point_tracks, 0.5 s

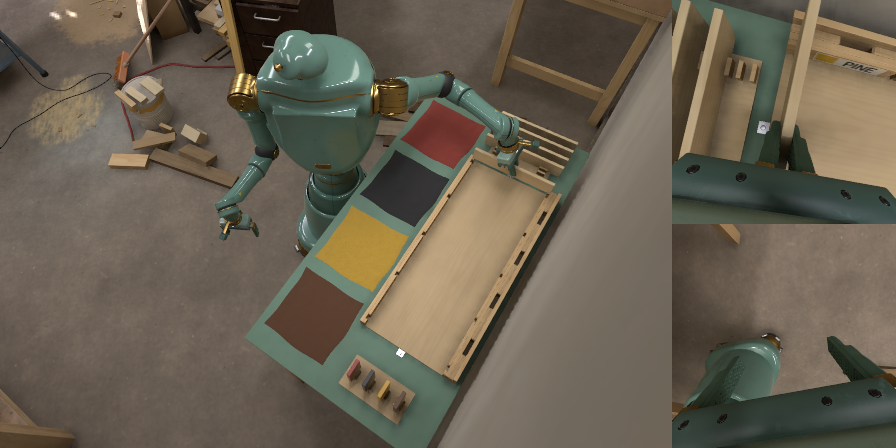R -375 34 1911, 9 45 89, -99 -6 14, 110. L 648 -193 1733, 40 60 70, -57 76 -32, 11. Base. Camera 2396, -9 -45 -89
0: (232.9, 217.7, 1.804)
1: (257.1, 232.6, 1.902)
2: (225.9, 230.5, 1.920)
10: (508.6, 146.4, 1.649)
11: (511.3, 172.9, 1.728)
12: (515.2, 166.7, 1.738)
base: (0.000, 0.000, 0.000)

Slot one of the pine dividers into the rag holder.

0: (232.9, 217.7, 1.804)
1: (257.1, 232.6, 1.902)
2: (225.9, 230.5, 1.919)
10: (507.2, 149.1, 1.653)
11: (510.7, 174.4, 1.734)
12: (513.1, 170.4, 1.740)
base: (0.000, 0.000, -0.001)
